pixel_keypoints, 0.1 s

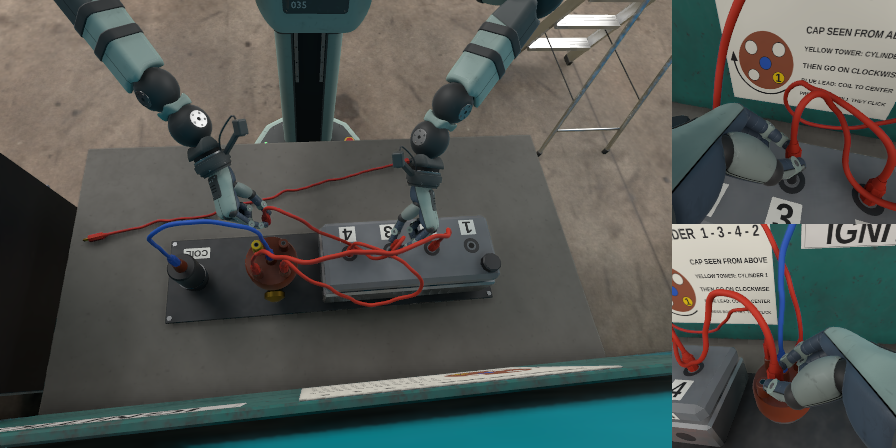R -134 -14 681, 71 39 59, -18 91 -38, 2, tips 13 31 104, 14 54 105, 6 38 52, -9 37 46. L 120 35 703, -63 68 37, -65 -72 24, 3, tips 12 -29 105, 13 -51 106, 5 -38 52, -9 -37 46. Base. Camera 829, 7 -37 -92

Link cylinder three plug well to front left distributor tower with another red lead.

R370445500430481498427493501t502513495i502485495m500500501r500499501 L604460506556521505562530507t501483494i503518493m500500500r500500500 B500500500
